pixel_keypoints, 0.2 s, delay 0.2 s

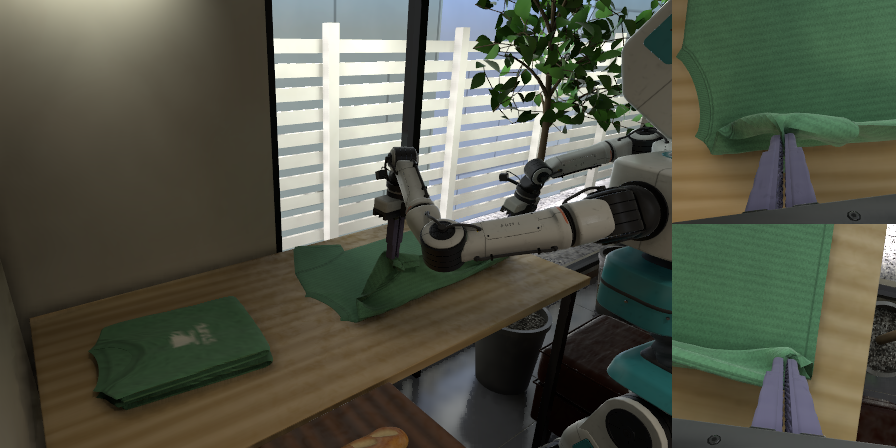R 539 52 1503, -20 80 57, 78 -22 58, 4. L 151 78 1238, -5 91 42, 79 -22 58, 4. Base. Camera 658, 0 -93 -36

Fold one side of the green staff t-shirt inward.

R672479514657524514659523510 L548487534545544532541547536
